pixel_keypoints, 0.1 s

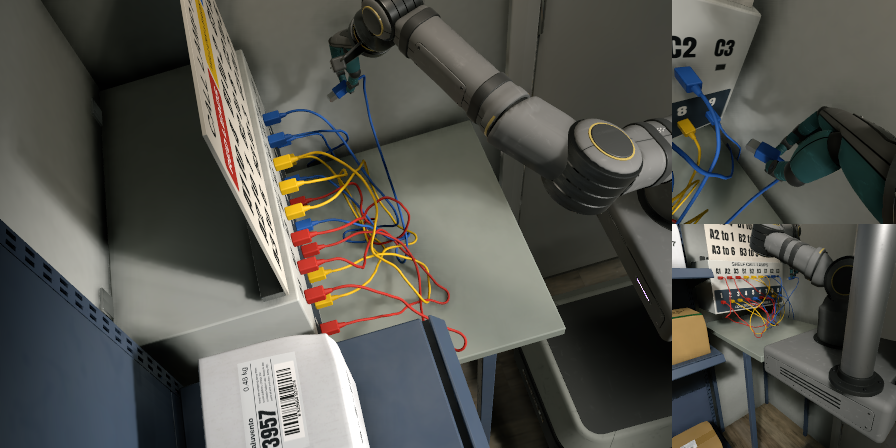R 17 -221 1072, 3 63 78, -47 -68 57, 4, tips 13 28 104, 13 51 105, 6 37 53. Base. Camera 1883, -17 -52 -84

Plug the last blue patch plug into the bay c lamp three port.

R501185498484287499481274496t501513496i502487496m500500500 B500500500
